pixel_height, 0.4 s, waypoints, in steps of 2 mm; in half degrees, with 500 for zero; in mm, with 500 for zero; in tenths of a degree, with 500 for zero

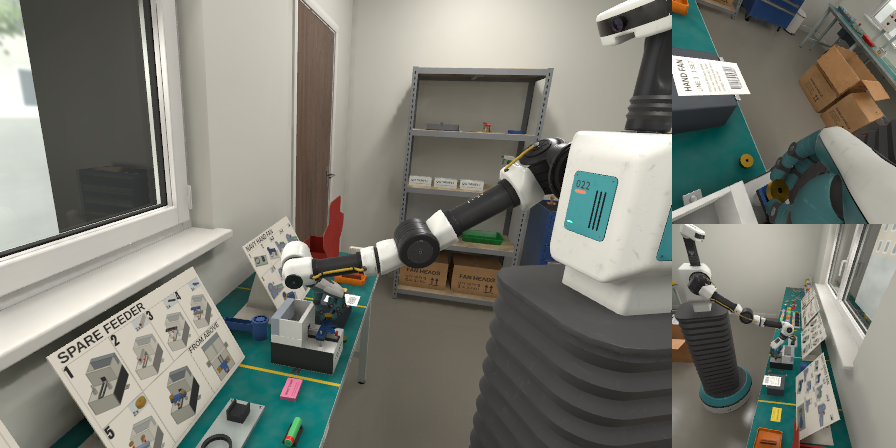R 0 549 963, 0 100 0, 91 0 41, 16, tips 15 31 124, 25 62 126, 6 62 125, -10 43 56, -22 42 51. Base. Camera 1424, 1 27 96, 100 -4 0

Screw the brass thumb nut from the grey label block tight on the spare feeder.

R327314437500447500513t500493500i500508500m500507500r500499501l501499501 B500500500
